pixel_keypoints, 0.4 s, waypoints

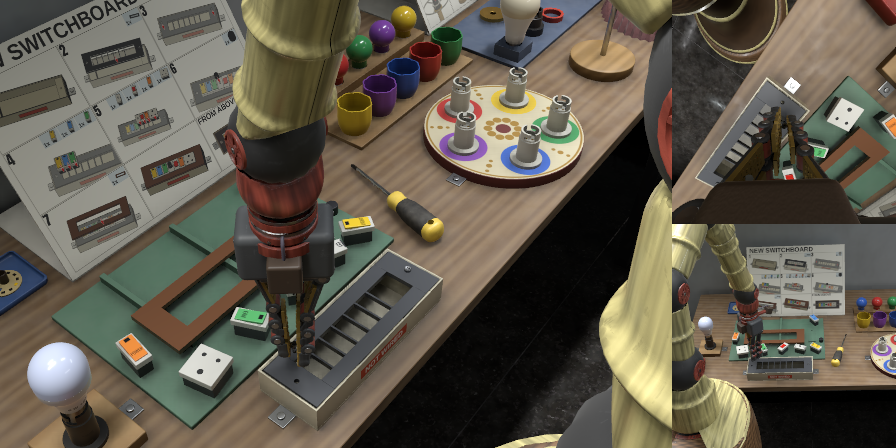R -46 126 842, 1 73 69, -100 3 -1, 7. Camera 1533, -1 -73 -68

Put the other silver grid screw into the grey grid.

R454602485470710488449716484
